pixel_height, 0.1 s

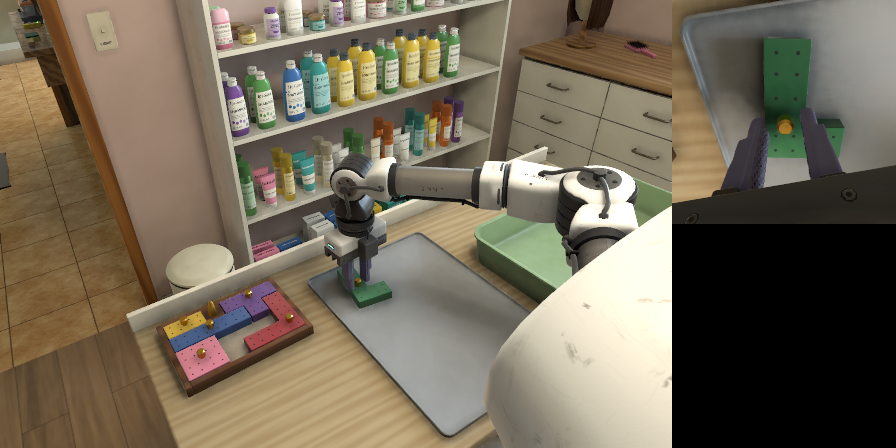R 12 626 725, 0 100 0, 79 0 61, 28. Base. Camera 668, -3 57 82, 100 5 0

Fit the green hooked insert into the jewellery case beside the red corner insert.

R356279036500500500500
